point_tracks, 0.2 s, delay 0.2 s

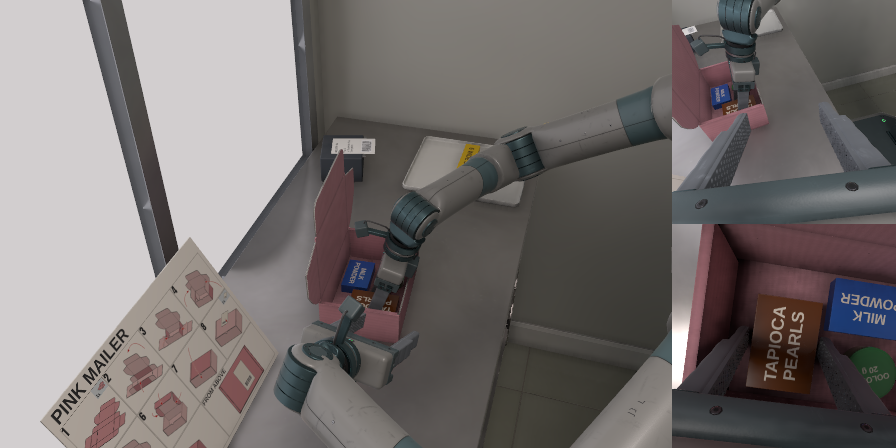R 78 170 1457, -26 72 65, 25 -60 76, 80. L 77 167 1095, 43 -9 90, 88 27 -40, 80. Base. Camera 1051, -4 -79 -61
0: (390.3, 265.5, 1.379)
1: (367.3, 321.6, 1.419)
2: (377.2, 288.3, 1.495)
10: (352.8, 349.1, 0.988)
11: (413.9, 340.3, 1.075)
12: (355.7, 319.3, 1.115)
base: (0.000, 0.000, 0.000)

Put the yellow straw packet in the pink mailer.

0: (392.4, 226.6, 1.330)
1: (369.7, 284.5, 1.373)
2: (377.8, 254.8, 1.442)
10: (352.7, 349.2, 0.988)
11: (413.9, 340.4, 1.075)
12: (355.7, 319.3, 1.115)
